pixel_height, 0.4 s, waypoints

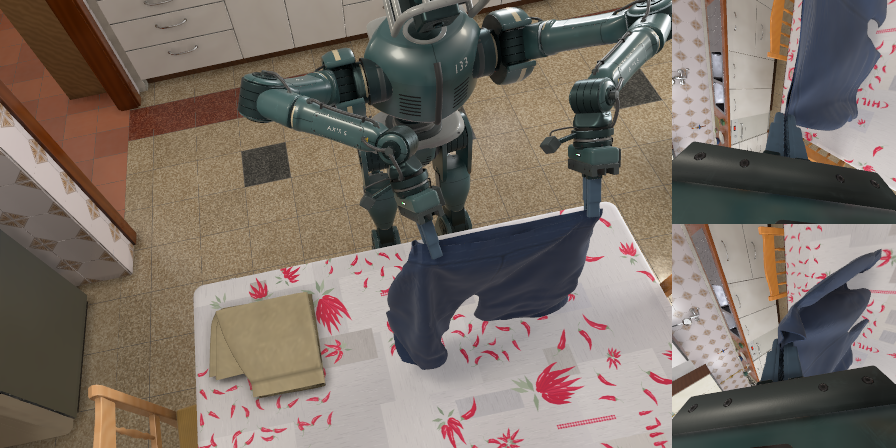R 87 866 452, 28 70 -66, -27 71 65, 3. L 388 870 524, 3 70 -71, -3 71 70, 3. Base. Camera 1404, -9 85 51, 99 11 0

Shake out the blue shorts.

R436261539498501499498 L596219535499500500502
